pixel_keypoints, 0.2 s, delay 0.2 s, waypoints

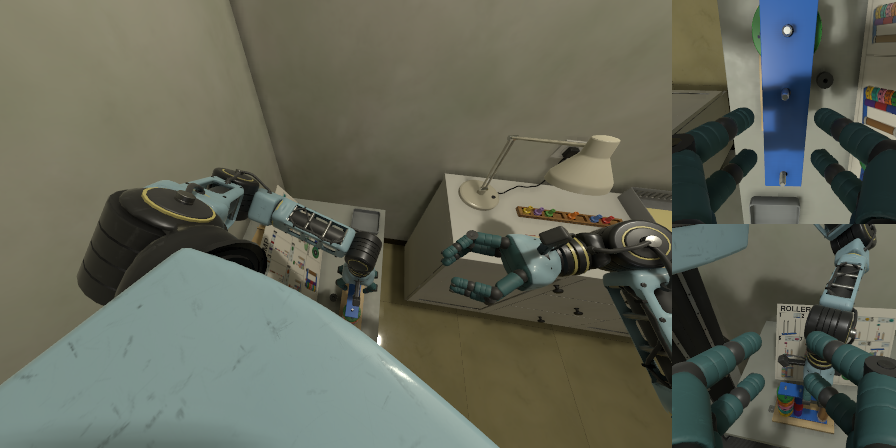R 200 79 378, -94 21 27, -3 -85 53, 32, tips 19 -24 131, 19 24 131, -19 24 131, -19 -24 131. L 60 176 669, 0 53 85, -99 -13 8, 43, tips 19 30 131, 19 -30 131, -19 -30 131, -19 30 131. Base. Head 39 58. Camera 837, 0 -53 -85

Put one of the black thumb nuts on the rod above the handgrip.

R701549502622593498611544505t500500500i500500500m500500500r500500499 L542514504526541503544544504i500500500m500500500r500500500 B500501499 E499500
